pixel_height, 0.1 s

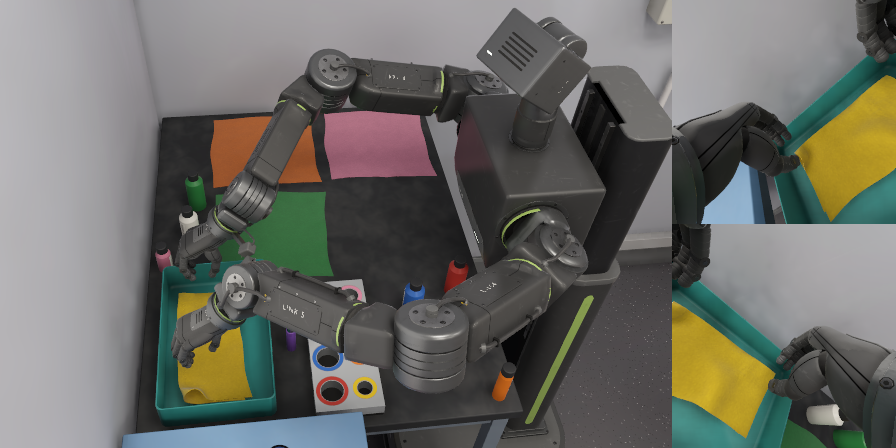R -220 984 789, 0 100 0, -99 0 -12, 22, tips 13 22 105, 18 56 105, 3 57 106, -11 57 102, -23 59 92. L -200 985 630, 0 100 0, 99 0 12, 22, tips 13 -22 104, 18 -57 105, 3 -56 105, -10 -57 102, -24 -59 92. Base. Camera 1107, 2 73 68, 100 -3 0

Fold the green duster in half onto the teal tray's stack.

R202271123500500500513t500492500i500508500m500508499r500508500l500508500 L201345122500500500514t500508500i500491500m500491500r500492500l500492500 B500500500
